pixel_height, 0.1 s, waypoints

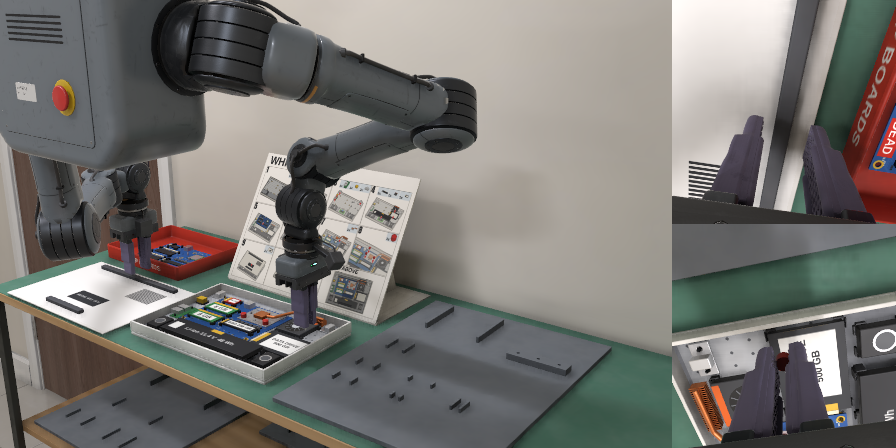R -67 599 1359, 0 100 0, -62 0 -78, 10. L -454 628 1730, -1 100 0, 64 0 77, 32. Base. Camera 671, -1 30 95, 100 2 0

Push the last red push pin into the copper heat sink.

R286308072500499500490 L137264043499501499500 B500501500
